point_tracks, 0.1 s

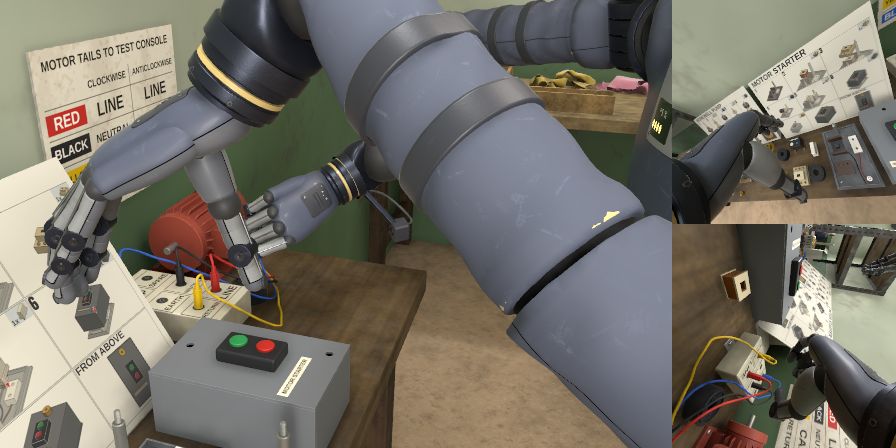R -118 31 888, -81 39 44, -31 36 -88, 27, tips 16 18 109, 16 77 110, 6 43 74, -10 40 66, -22 39 59. L -116 33 451, 0 92 39, 100 2 -3, 96, tips 15 12 123, 21 -106 124, 4 -106 125, -13 -107 122, -28 -104 102. Base. Camera 1275, 1 -92 -39
0: (318.4, 211.1, 0.834)
1: (254.9, 239.4, 0.908)
2: (239.9, 252.9, 0.867)
3: (0.016, 0.018, 0.109)
4: (0.016, 0.077, 0.110)
5: (0.006, 0.043, 0.074)
6: (-0.010, 0.040, 0.066)
7: (-0.022, 0.039, 0.059)
10: (147.9, 97.8, 0.403)
11: (250.9, 273.3, 0.449)
12: (83.0, 270.2, 0.452)
13: (0.015, 0.012, 0.123)
14: (0.021, -0.106, 0.124)
15: (0.004, -0.106, 0.125)
16: (-0.013, -0.107, 0.122)
17: (-0.028, -0.104, 0.102)
base: (0.000, 0.000, 0.000)

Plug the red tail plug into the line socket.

0: (340.5, 185.7, 0.818)
1: (279.2, 222.1, 0.896)
2: (263.4, 236.9, 0.850)
3: (0.016, 0.014, 0.110)
4: (0.016, 0.080, 0.111)
5: (0.006, 0.044, 0.074)
7: (-0.021, 0.039, 0.059)
10: (148.6, 97.6, 0.404)
11: (251.3, 273.1, 0.449)
12: (83.5, 270.0, 0.452)
